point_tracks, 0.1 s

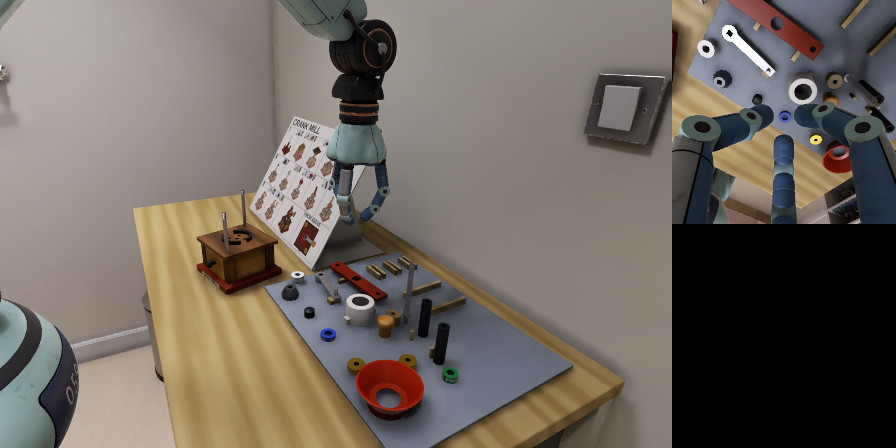R 29 -18 667, -3 92 39, 61 33 -72, 21, tips 0 -18 147, 16 9 147, -16 9 147. Base. Camera 428, 3 -92 -39
0: (356.4, 140.0, 0.620)
1: (344.8, 208.5, 0.682)
2: (360.7, 216.1, 0.652)
3: (0.000, -0.018, 0.147)
4: (0.016, 0.009, 0.147)
5: (-0.016, 0.009, 0.147)
base: (0.000, 0.000, 0.000)

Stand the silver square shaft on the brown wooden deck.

0: (385.3, 149.4, 0.604)
1: (370.4, 219.0, 0.664)
2: (389.2, 226.9, 0.636)
3: (0.000, -0.019, 0.147)
5: (-0.017, 0.009, 0.147)
